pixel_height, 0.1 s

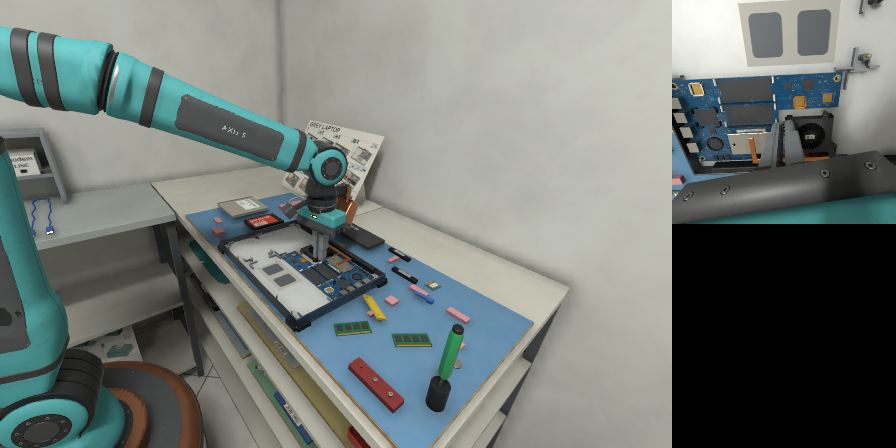R -19 387 637, 0 100 1, -77 0 63, 5. Camera 431, 2 43 90, 100 -5 0

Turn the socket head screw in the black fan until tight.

R319252044500562500495
